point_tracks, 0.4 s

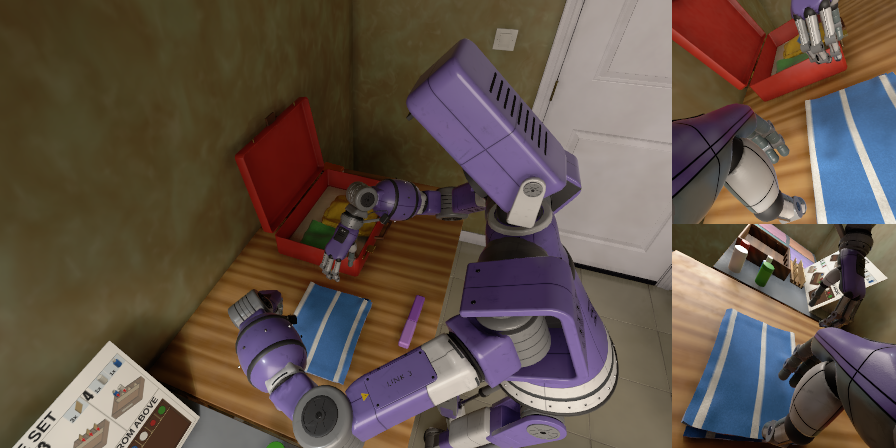R 20 131 1146, 4 74 67, -64 53 -55, 51, tips 15 14 125, 21 80 125, 4 80 125, -12 80 122. L -152 250 1022, 4 74 67, 1 67 -74, 51, tips 15 -14 124, 21 -80 125, 4 -80 125, -13 -80 122. Base. Camera 1009, -3 -74 -67
0: (341.0, 238.8, 1.065)
1: (349.8, 261.5, 1.165)
2: (334.1, 276.3, 1.126)
3: (0.015, 0.014, 0.125)
4: (0.021, 0.080, 0.125)
5: (0.004, 0.080, 0.125)
6: (-0.012, 0.080, 0.122)
10: (268.3, 292.0, 0.941)
11: (273.8, 333.5, 0.995)
12: (276.6, 309.8, 1.048)
13: (0.015, -0.014, 0.124)
14: (0.021, -0.080, 0.125)
15: (0.004, -0.080, 0.125)
16: (-0.013, -0.080, 0.122)
base: (0.000, 0.000, 0.000)

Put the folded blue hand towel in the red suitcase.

0: (343.0, 268.6, 1.009)
1: (349.3, 288.8, 1.113)
2: (337.9, 308.2, 1.065)
3: (0.015, 0.013, 0.125)
10: (285.8, 277.8, 0.993)
11: (287.2, 317.5, 1.050)
12: (295.4, 295.5, 1.100)
16: (-0.013, -0.081, 0.122)
